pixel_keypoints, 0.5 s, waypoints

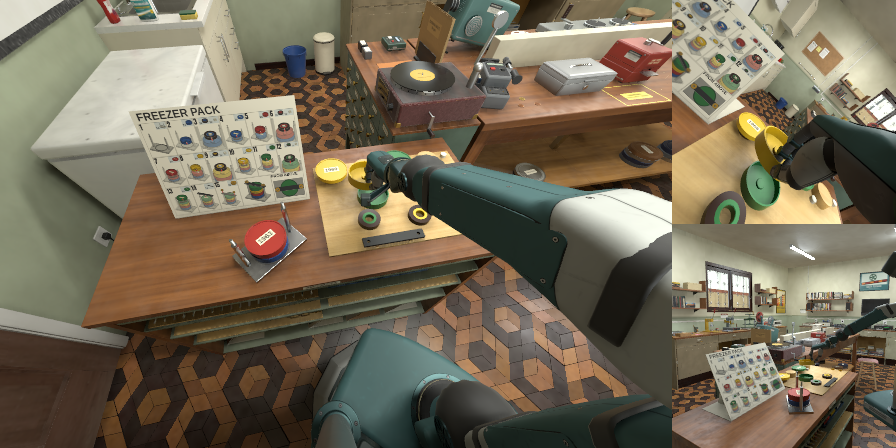R 93 -104 610, -5 34 94, -21 -92 33, 0, tips 15 40 124, 22 53 125, 4 54 125. Base. Head 30 56. Camera 1421, 0 -56 -83

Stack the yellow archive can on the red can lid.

R468426323470477354465467353t501514495i498492497m500494497 B500500500
